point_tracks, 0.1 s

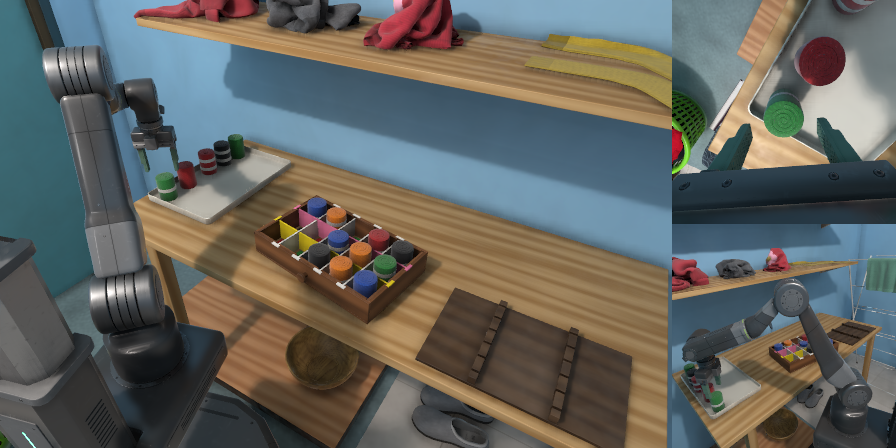R -520 -171 1320, -1 80 60, 99 -6 9, 74. Base. Camera 768, 1 -80 -60
0: (151.1, 128.2, 1.248)
1: (144.5, 166.3, 1.316)
2: (176.9, 164.8, 1.325)
base: (0.000, 0.000, 0.000)

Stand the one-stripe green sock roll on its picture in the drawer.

0: (152.6, 134.0, 1.261)
1: (146.0, 171.6, 1.328)
2: (178.1, 170.1, 1.336)
